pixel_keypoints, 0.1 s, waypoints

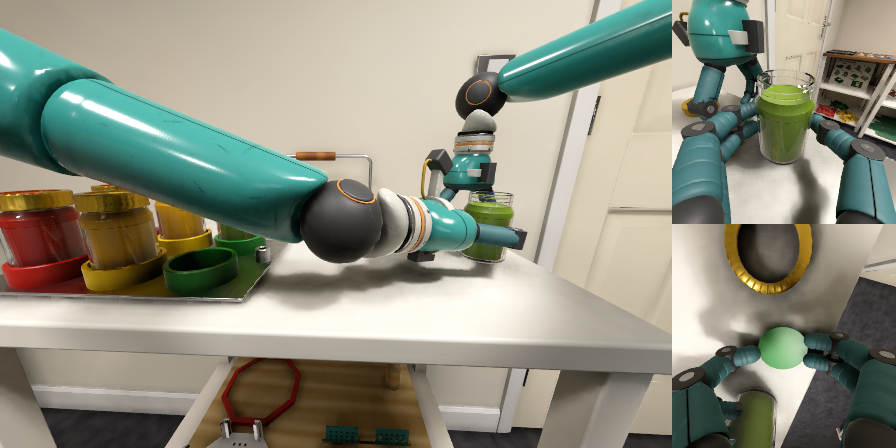R 233 22 423, -1 97 25, 97 -5 23, 42, tips 0 -32 129, 12 27 130, -12 27 130. L 206 5 316, 86 3 51, 49 22 -84, 54, tips 0 36 146, 12 -35 146, -12 -35 146. Base. Camera 928, 0 -97 -25

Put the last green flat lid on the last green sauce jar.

R631414498611513501632510494t500503499i500498500m500497499 L588500496668512520623496482t500491499i500507499m500507499 B499500501
